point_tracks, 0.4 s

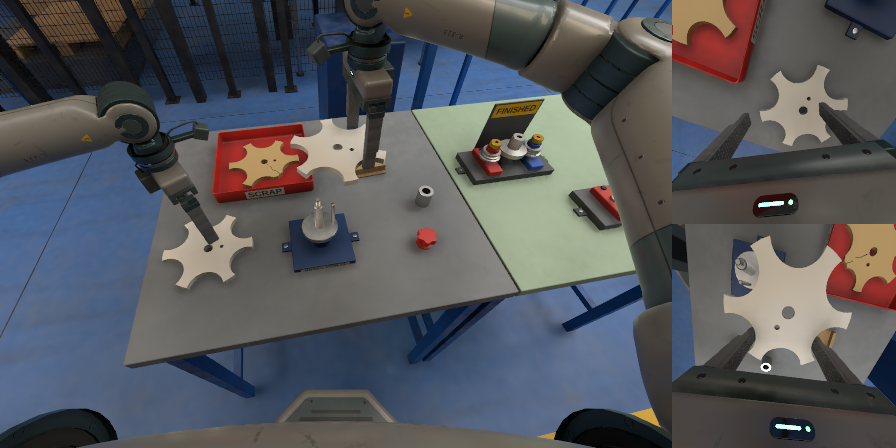R 51 -167 605, 0 59 80, -25 -78 57, 104. L -309 -14 640, 0 59 81, 65 61 -45, 128. Base. Head 0 53. Camera 1437, 0 -60 -80
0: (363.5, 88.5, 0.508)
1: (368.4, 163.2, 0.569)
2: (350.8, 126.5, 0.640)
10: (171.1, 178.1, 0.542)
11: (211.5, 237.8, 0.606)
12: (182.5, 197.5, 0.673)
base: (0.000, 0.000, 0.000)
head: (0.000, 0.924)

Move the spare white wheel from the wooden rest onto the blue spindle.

0: (338.2, 117.6, 0.465)
1: (356.4, 189.5, 0.534)
2: (320.2, 157.3, 0.588)
10: (151.7, 215.5, 0.517)
11: (196.0, 273.8, 0.581)
12: (167.1, 228.8, 0.647)
head: (0.001, 0.923)
